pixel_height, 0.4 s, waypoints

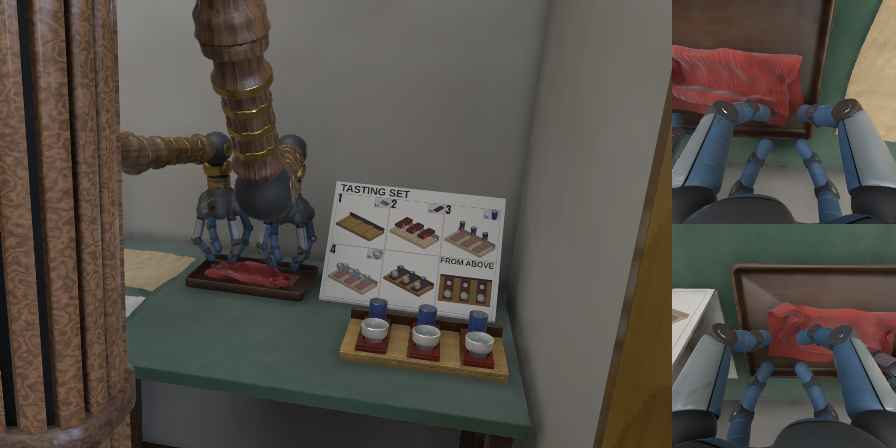R -91 555 1531, 0 100 2, -58 -1 82, 56, tips 0 -38 178, 38 0 179, 0 38 179, -37 0 179. L -262 570 1609, 8 99 6, -81 10 -58, 60, tips 0 40 179, 39 0 179, 0 -40 179, -40 0 179. Base. Camera 617, 2 28 96, 100 -6 0

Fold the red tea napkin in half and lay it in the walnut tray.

R288245097504500499501t500500500i500500500m500500500r500500500 L225230100507499499501t500500500i500500500m500500500r500500500 B500500500
